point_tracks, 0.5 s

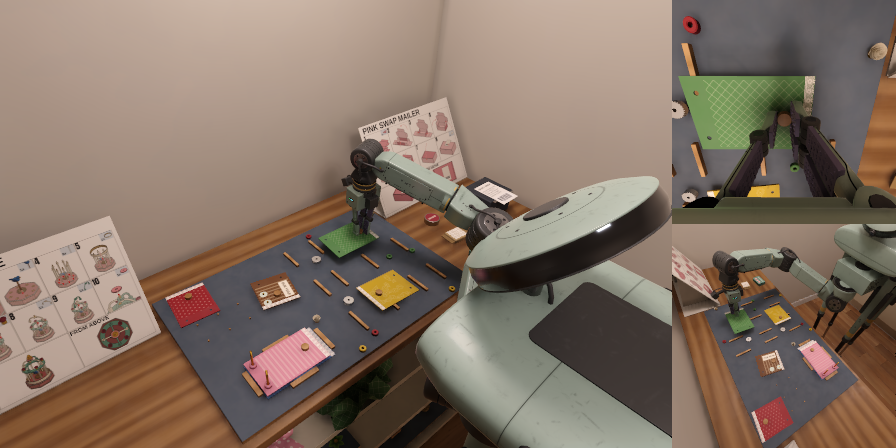R 71 11 1330, -4 77 64, 79 -36 49, 15. Base. Camera 1685, 1 -80 -60
0: (362.3, 193.6, 1.254)
1: (354.4, 229.0, 1.322)
2: (363.6, 224.6, 1.339)
base: (0.000, 0.000, 0.000)

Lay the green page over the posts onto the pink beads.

0: (350.0, 209.8, 1.154)
1: (344.1, 247.3, 1.222)
2: (351.5, 243.6, 1.235)
